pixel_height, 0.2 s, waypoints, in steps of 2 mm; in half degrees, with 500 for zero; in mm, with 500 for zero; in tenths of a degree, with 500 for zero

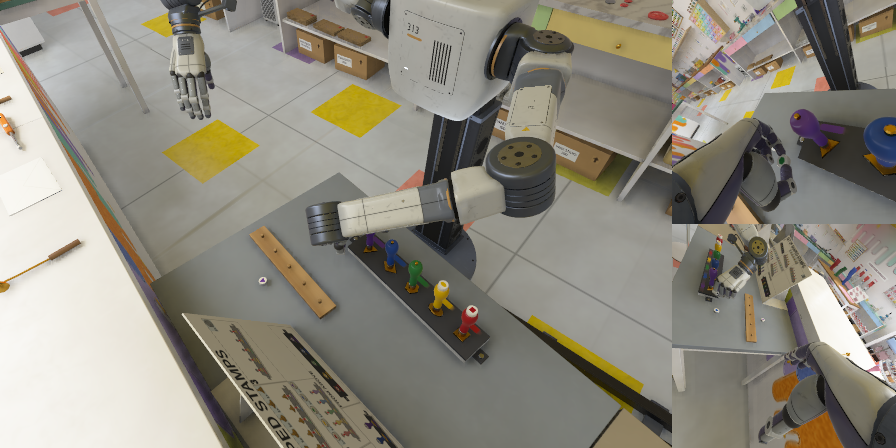R -327 526 826, 0 100 0, 7 0 -100, 96, tips 15 -12 123, 21 106 124, 4 106 125, -13 107 122, -28 104 102. L -25 740 552, 0 100 0, -3 0 -100, 5, tips 18 -32 106, 18 -60 108, 6 -44 67, -9 -40 59, -21 -40 54. Base. Camera 1638, -4 77 63, 100 5 0

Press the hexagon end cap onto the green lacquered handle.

R207097556r500500500 L344230475500501500495t500497498i501506498m500500497r499499498l500499498 B500500500
